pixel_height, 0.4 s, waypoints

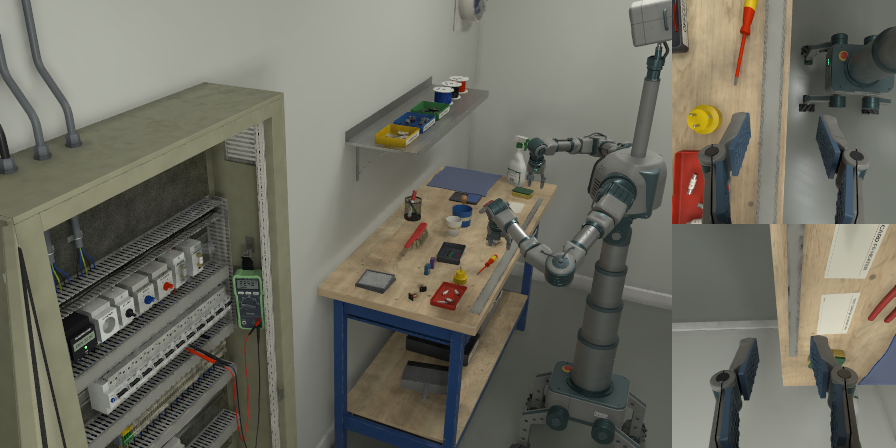R 908 1220 2950, 17 93 33, -90 0 45, 44. L 618 1225 2362, 22 87 45, 90 0 -44, 56. Base. Camera 1427, 0 43 90, 100 1 0

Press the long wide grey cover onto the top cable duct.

R526208093501501500500 L499254101500501500500 B500500500
